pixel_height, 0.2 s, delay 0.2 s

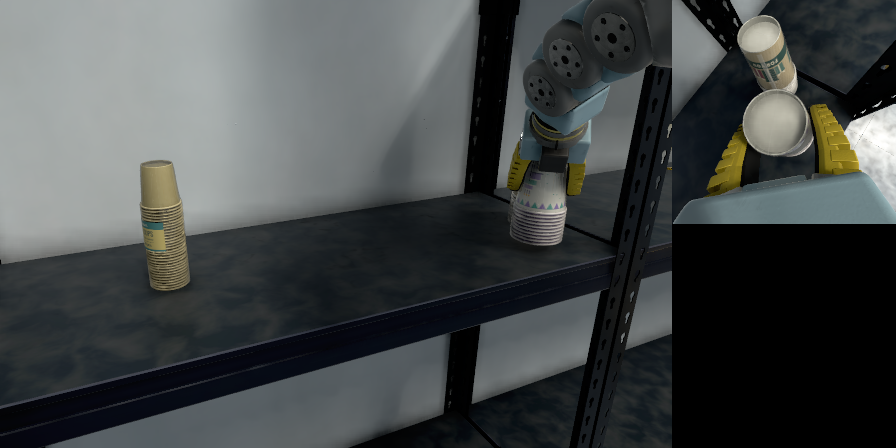R 308 219 756, 20 76 62, 95 0 -30, 60. Camera 316, 0 35 94, 100 0 0

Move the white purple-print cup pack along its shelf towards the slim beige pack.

R544174112500500500490
